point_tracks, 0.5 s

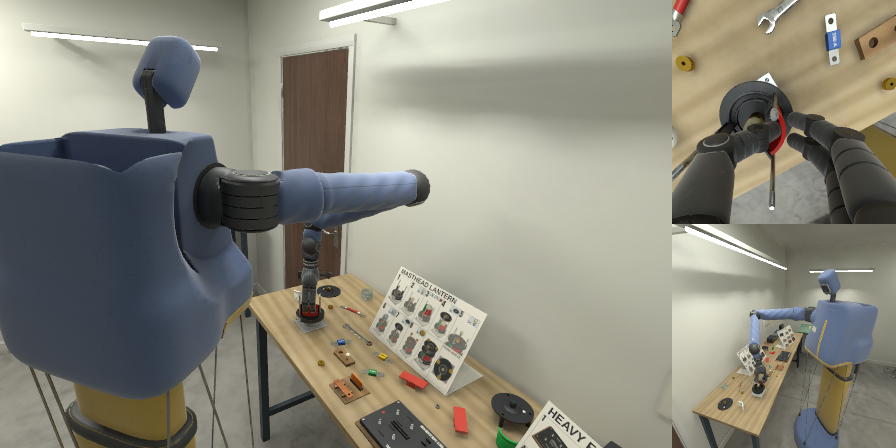R -107 338 1570, -4 97 25, -4 25 -97, 7, tips 0 -15 174, 15 14 178, -15 15 178. Base. Camera 1780, 3 -95 -32
0: (309.4, 278.5, 1.540)
1: (309.1, 304.4, 1.583)
2: (308.4, 307.4, 1.557)
3: (0.000, -0.015, 0.174)
4: (0.015, 0.014, 0.178)
5: (-0.015, 0.015, 0.178)
base: (0.000, 0.000, 0.000)

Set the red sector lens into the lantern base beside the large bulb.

0: (309.6, 267.9, 1.526)
1: (309.4, 294.0, 1.573)
2: (308.5, 297.7, 1.540)
3: (0.000, -0.021, 0.177)
4: (0.015, 0.015, 0.178)
5: (-0.015, 0.015, 0.177)
